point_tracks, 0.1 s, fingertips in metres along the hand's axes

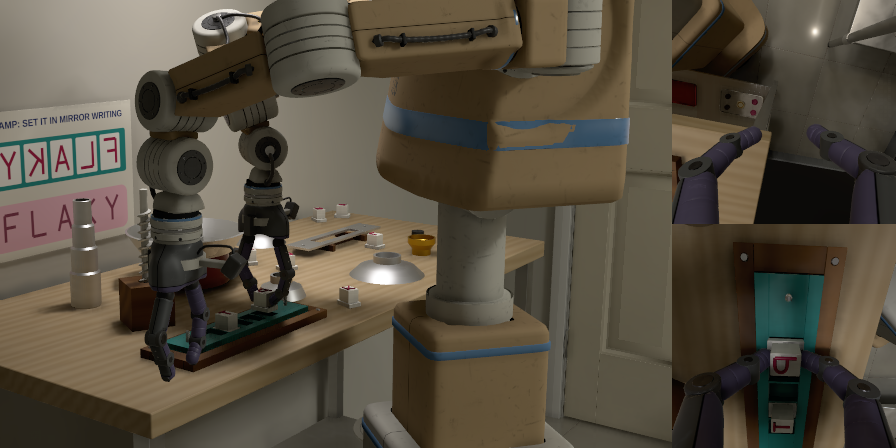R -114 111 1614, -1 98 21, 82 13 -56, 21, tips 0 -18 145, 0 20 146. L -185 162 1211, 0 98 21, -36 19 -91, 41, tips 0 29 146, 0 -28 146. Base. Camera 1280, 1 -98 -21
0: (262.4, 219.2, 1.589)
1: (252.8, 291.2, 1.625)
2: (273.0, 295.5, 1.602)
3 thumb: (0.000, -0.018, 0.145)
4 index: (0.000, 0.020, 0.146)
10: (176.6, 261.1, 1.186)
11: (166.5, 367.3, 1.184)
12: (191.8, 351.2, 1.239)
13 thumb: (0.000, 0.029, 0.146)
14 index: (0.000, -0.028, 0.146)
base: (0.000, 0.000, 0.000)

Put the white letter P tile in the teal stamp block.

0: (261.8, 221.6, 1.588)
1: (255.9, 294.4, 1.621)
2: (268.8, 297.1, 1.606)
3 thumb: (0.000, -0.009, 0.142)
4 index: (0.000, 0.006, 0.141)
10: (176.9, 261.0, 1.187)
11: (166.6, 367.2, 1.184)
12: (192.0, 351.0, 1.240)
14 index: (0.000, -0.028, 0.147)
